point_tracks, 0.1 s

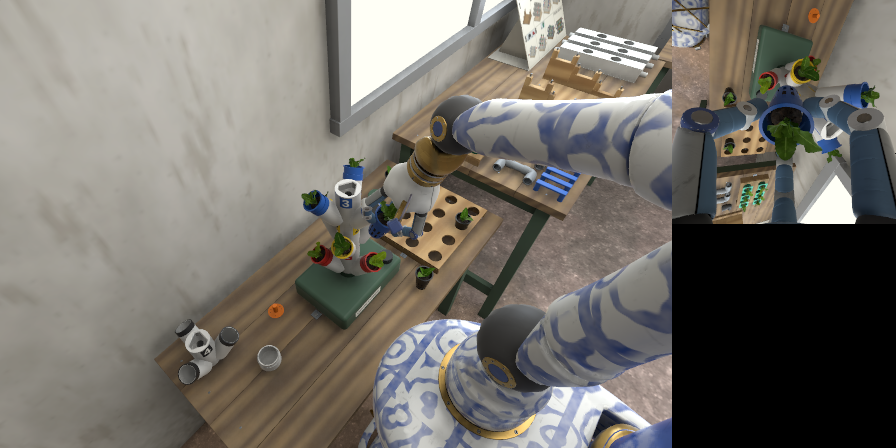R 96 -10 699, -25 46 85, -53 -80 28, 39, tips 0 -26 146, 24 14 146, -24 14 146. Base. Camera 980, -3 -64 -77
0: (415.0, 181.4, 0.597)
1: (396.4, 230.4, 0.691)
2: (378.0, 204.9, 0.707)
3: (0.000, -0.026, 0.146)
4: (0.024, 0.014, 0.146)
5: (-0.024, 0.014, 0.146)
base: (0.000, 0.000, 0.000)

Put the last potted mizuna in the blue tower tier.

0: (415.8, 179.8, 0.598)
1: (394.3, 225.0, 0.695)
2: (380.8, 205.8, 0.706)
3: (0.000, -0.019, 0.143)
4: (0.012, 0.010, 0.142)
5: (-0.012, 0.010, 0.142)
